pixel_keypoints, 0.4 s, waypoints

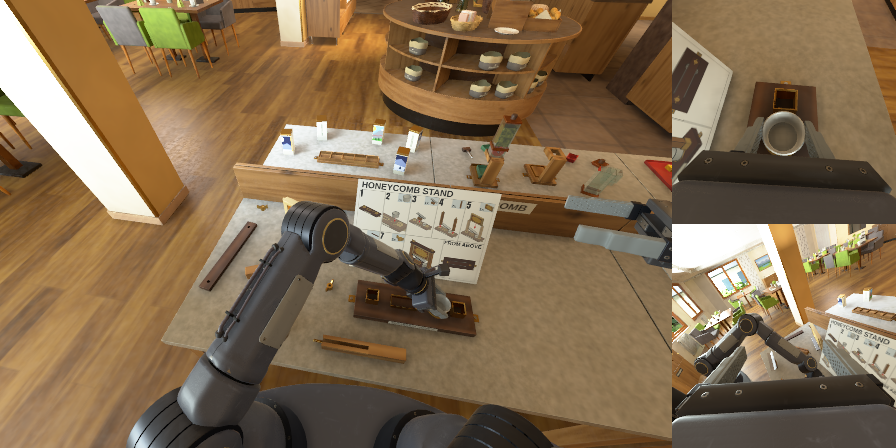R 347 -10 388, -85 -22 48, 53 -39 76, 110. L 307 233 796, 69 56 45, -17 74 -65, 56. Base. Camera 1585, 0 -67 -75

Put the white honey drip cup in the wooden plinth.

R863518500751517500737466500 L581590504605634508603603500
